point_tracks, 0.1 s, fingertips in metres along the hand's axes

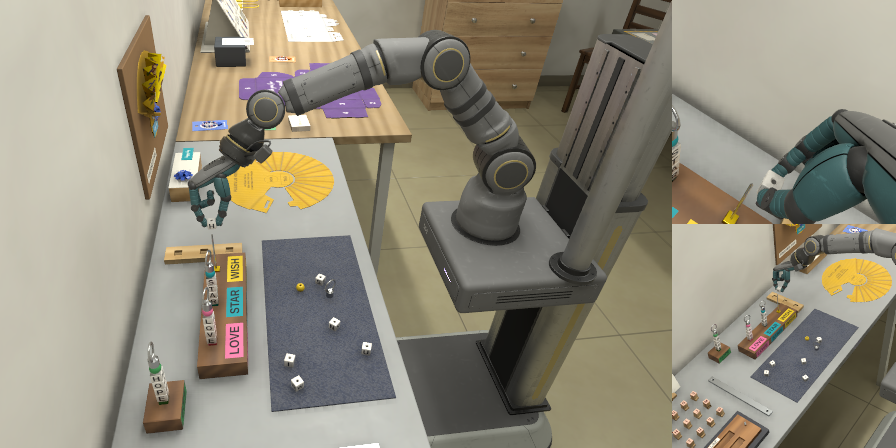R -220 -7 872, 1 95 30, -99 6 -16, 4, tips 13 27 104, 13 50 105, 6 37 53. Camera 665, 5 -80 -60
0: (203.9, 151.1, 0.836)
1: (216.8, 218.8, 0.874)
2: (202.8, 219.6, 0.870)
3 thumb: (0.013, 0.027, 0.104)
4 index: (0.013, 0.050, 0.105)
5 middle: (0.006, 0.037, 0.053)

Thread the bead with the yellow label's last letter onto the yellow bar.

0: (203.8, 151.3, 0.836)
1: (215.4, 219.1, 0.873)
2: (203.8, 219.7, 0.870)
3 thumb: (0.014, 0.037, 0.101)
4 index: (0.015, 0.039, 0.101)
